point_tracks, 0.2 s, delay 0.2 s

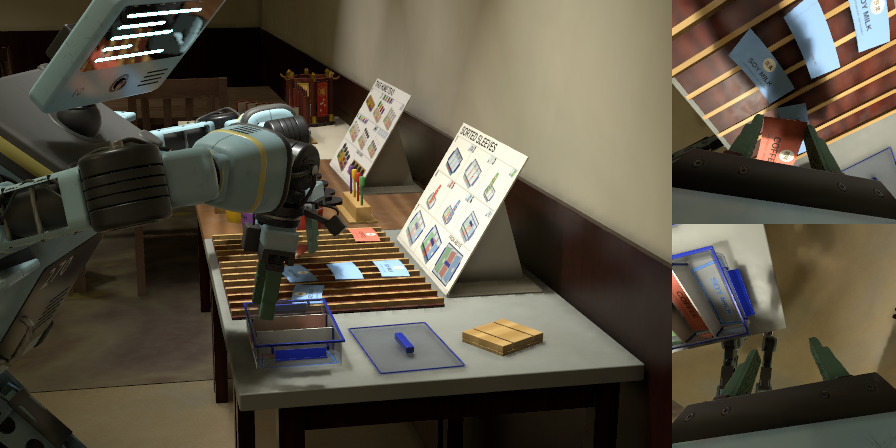R -105 115 1536, -18 97 19, 19 22 -96, 68. L -72 38 1990, 9 95 30, 86 8 -51, 56. Base. Camera 625, 0 -97 -25
0: (276.4, 222.4, 1.513)
1: (258.7, 293.5, 1.578)
2: (266.6, 311.2, 1.493)
10: (290.3, 181.9, 1.955)
11: (314.0, 244.9, 1.971)
12: (280.0, 241.4, 2.010)
base: (0.000, 0.000, 0.000)

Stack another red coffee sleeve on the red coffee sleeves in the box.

0: (276.3, 222.6, 1.513)
1: (258.7, 293.7, 1.578)
2: (266.5, 311.4, 1.493)
10: (292.1, 192.4, 1.837)
11: (314.9, 260.8, 1.843)
12: (290.2, 253.8, 1.900)
